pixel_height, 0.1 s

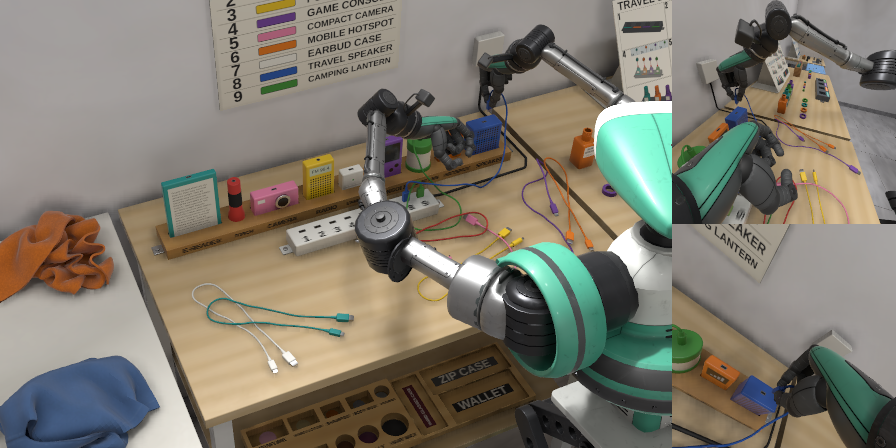R 344 1170 1693, 0 100 0, -41 0 91, 0, tips 14 38 125, 16 55 126, 6 45 63, -10 42 56, -22 41 51. L 265 1154 1452, 57 71 -41, -59 0 -81, 10, tips 17 -29 107, 17 -65 108, 6 -43 74, -10 -40 66, -21 -39 59. Base. Camera 1324, 0 67 74, 100 -1 0

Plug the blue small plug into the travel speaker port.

R489100152501502501500t502512496i502489496m500499500r500500500l501499501 L465162170500500500501t500500500i500500500m500500500r500500499l500500500 B500500500
